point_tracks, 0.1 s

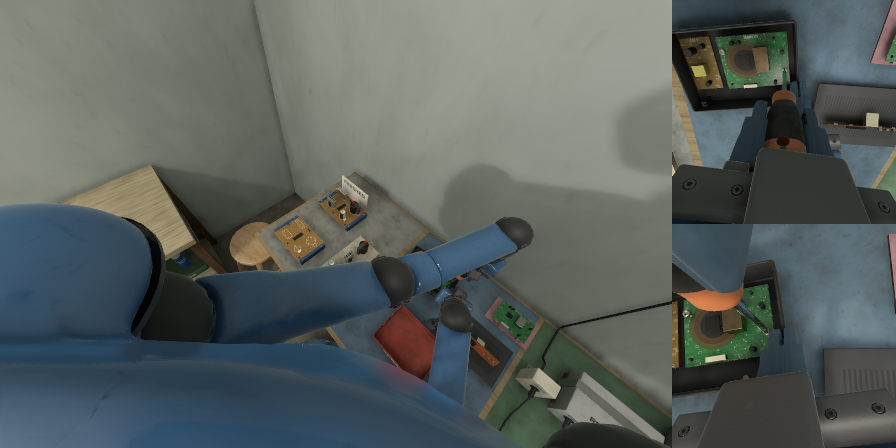R 403 241 776, 43 -1 90, 76 54 -36, 2. L 402 148 697, 0 57 82, 57 68 -46, 33. Base. Camera 1622, 0 -56 -83
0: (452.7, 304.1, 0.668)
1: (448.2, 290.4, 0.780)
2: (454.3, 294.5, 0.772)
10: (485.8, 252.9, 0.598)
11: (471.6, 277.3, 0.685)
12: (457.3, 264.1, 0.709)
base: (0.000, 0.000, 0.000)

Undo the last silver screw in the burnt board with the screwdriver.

0: (452.8, 304.0, 0.668)
1: (448.5, 290.5, 0.780)
2: (454.1, 294.3, 0.773)
10: (485.3, 253.8, 0.600)
11: (471.1, 274.0, 0.694)
12: (456.8, 268.0, 0.705)
